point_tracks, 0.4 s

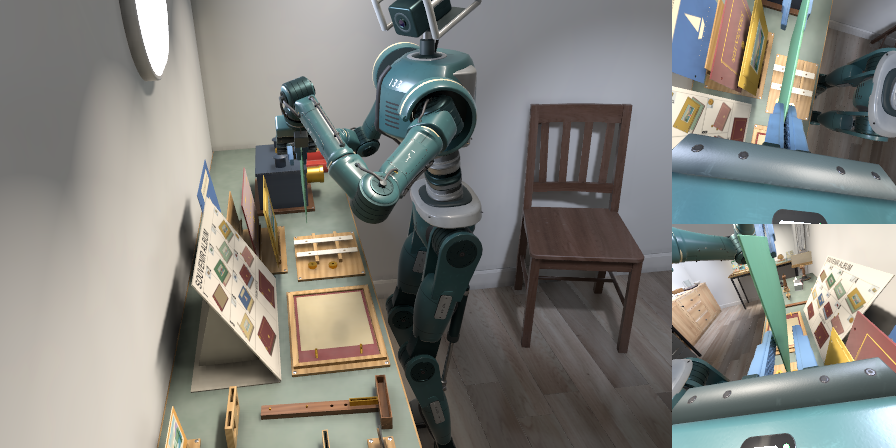R -105 -177 1762, 11 59 -80, -99 8 -8, 23. L -85 -172 1571, -1 55 84, 99 -9 7, 4. Base. Camera 909, -5 -89 -45
0: (294.4, 137.9, 1.858)
1: (304.8, 158.3, 1.763)
2: (289.1, 159.4, 1.760)
10: (298.6, 119.9, 1.471)
11: (305.3, 152.7, 1.572)
12: (295.8, 153.5, 1.570)
base: (0.000, 0.000, 0.000)

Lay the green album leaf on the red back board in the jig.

0: (294.9, 138.5, 1.852)
1: (301.0, 159.3, 1.757)
2: (293.8, 159.8, 1.755)
10: (298.6, 119.7, 1.471)
11: (304.7, 152.5, 1.572)
12: (296.5, 153.2, 1.571)
